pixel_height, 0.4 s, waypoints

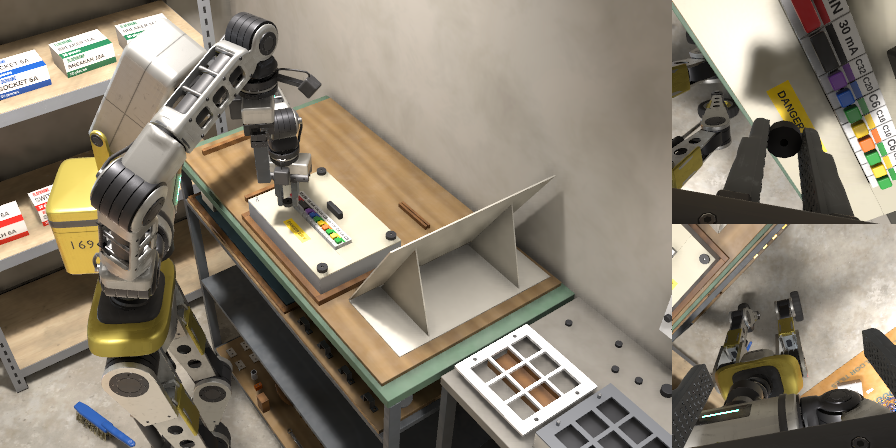R -137 749 1043, 0 100 0, 6 0 -100, 110. L -139 1130 1388, 0 100 0, 99 0 -15, 23. Base. Camera 1281, -2 66 76, 100 3 0

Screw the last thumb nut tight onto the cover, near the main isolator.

R263152533 L287199152500500500478 B500500625
